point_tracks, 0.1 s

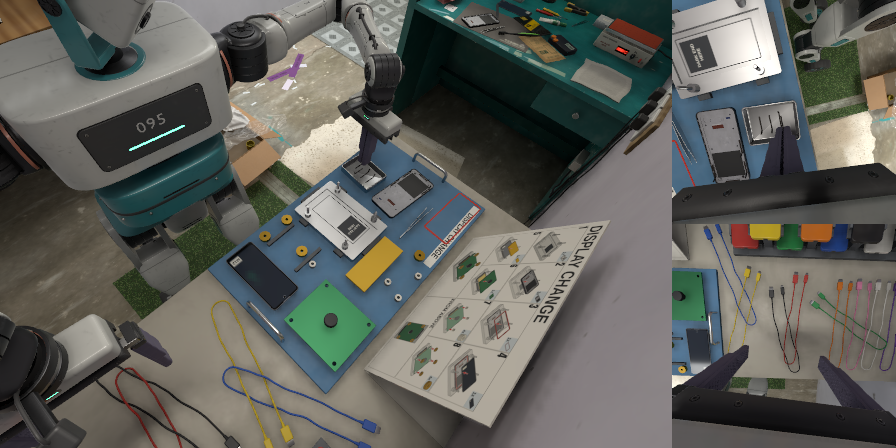R -296 224 468, -8 51 85, -76 52 -39, 128. L 75 -171 920, -8 52 85, -66 -67 35, 2. Base. Camera 1598, 8 -51 -85
0: (59.2, 378.9, 0.365)
1: (165.0, 353.9, 0.497)
2: (52.9, 433.1, 0.439)
10: (371.1, 122.6, 0.818)
11: (360.8, 154.9, 0.924)
12: (366.5, 160.0, 0.917)
base: (0.000, 0.000, 0.000)

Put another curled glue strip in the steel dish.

0: (59.5, 379.2, 0.366)
1: (165.1, 354.1, 0.497)
2: (53.1, 433.2, 0.440)
10: (370.2, 126.0, 0.828)
11: (360.2, 157.8, 0.934)
12: (365.4, 162.4, 0.927)
